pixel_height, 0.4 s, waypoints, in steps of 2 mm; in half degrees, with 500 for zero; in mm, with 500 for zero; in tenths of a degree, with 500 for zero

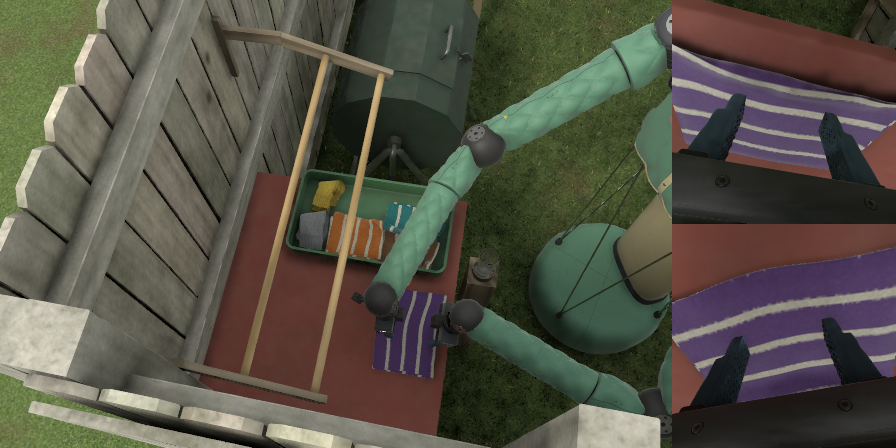R 18 1765 479, 14 99 -3, 20 0 98, 65. L 136 1774 455, -34 94 7, -20 0 -98, 66. Base. Camera 1820, -7 91 41, 100 8 0

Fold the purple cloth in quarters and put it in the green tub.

R393324017499496497500 L432332011501496499500 B500500500
